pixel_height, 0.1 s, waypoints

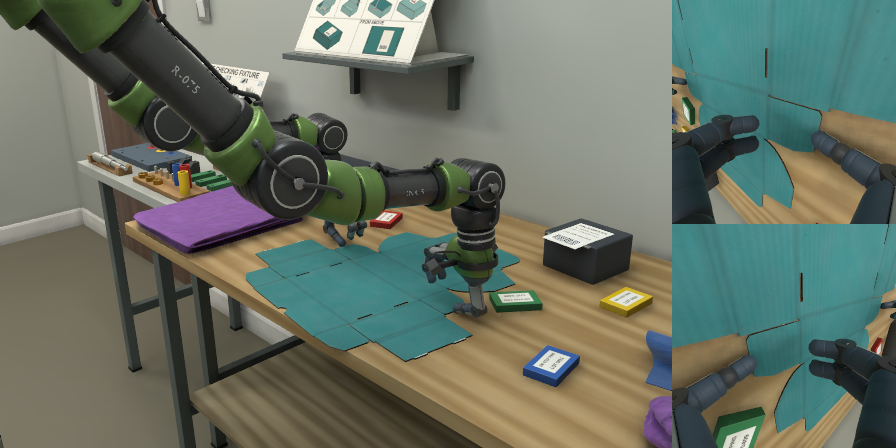R 170 553 1107, -28 81 51, -45 -58 68, 50, tips 0 -36 130, 12 32 131, -12 32 131. L 8 553 1368, 33 82 -47, -41 58 70, 50, tips 0 36 130, 12 -32 131, -12 -32 131. Base. Camera 575, -1 35 94, 100 4 0

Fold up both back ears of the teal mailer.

R446284040500501501486t500505500i500500500m500500500 L355236040499500500487t500497501i500500500m500500500 B500500500
